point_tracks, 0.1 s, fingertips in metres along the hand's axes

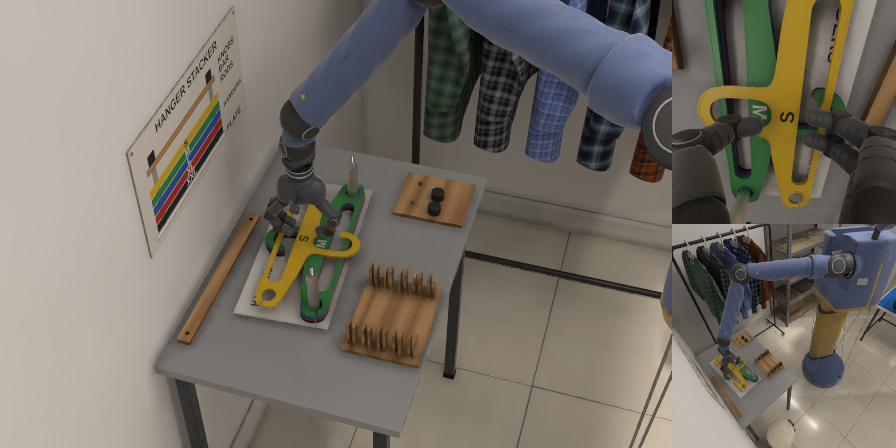R -71 16 2341, 4 71 70, -97 -14 19, 48, tips 0 -36 159, 15 34 161, -15 35 161. Base. Camera 2504, -3 -71 -71
0: (300.7, 191.9, 2.256)
1: (318.4, 232.2, 2.334)
2: (289.7, 228.1, 2.347)
3 thumb: (0.000, -0.036, 0.159)
4 index: (0.015, 0.034, 0.161)
5 middle: (-0.015, 0.035, 0.161)
base: (0.000, 0.000, 0.000)

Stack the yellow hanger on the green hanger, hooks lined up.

0: (299.6, 196.3, 2.268)
1: (317.3, 236.2, 2.346)
2: (288.7, 232.2, 2.359)
4 index: (0.015, 0.035, 0.161)
5 middle: (-0.015, 0.035, 0.160)
base: (0.000, 0.000, -0.001)
